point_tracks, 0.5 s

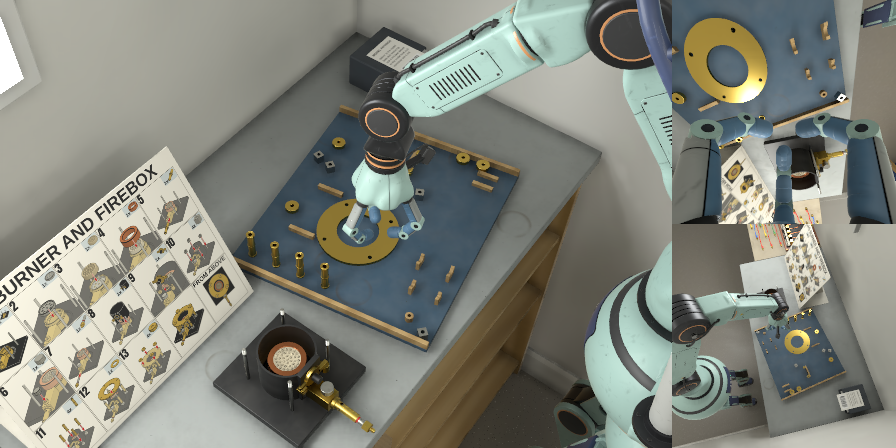R 67 12 1374, -3 69 72, 17 72 -68, 28, tips 0 -22 132, 19 11 133, -18 11 132. Base. Camera 1229, 0 -62 -78
0: (382.6, 175.2, 1.287)
1: (374.0, 219.7, 1.390)
2: (380.1, 241.5, 1.358)
3: (0.000, -0.022, 0.132)
4: (0.019, 0.011, 0.133)
5: (-0.018, 0.011, 0.132)
base: (0.000, 0.000, 0.000)

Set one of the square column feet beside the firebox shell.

0: (414.3, 125.0, 1.373)
1: (412.3, 166.5, 1.480)
2: (405.8, 186.4, 1.451)
5: (-0.019, 0.011, 0.132)
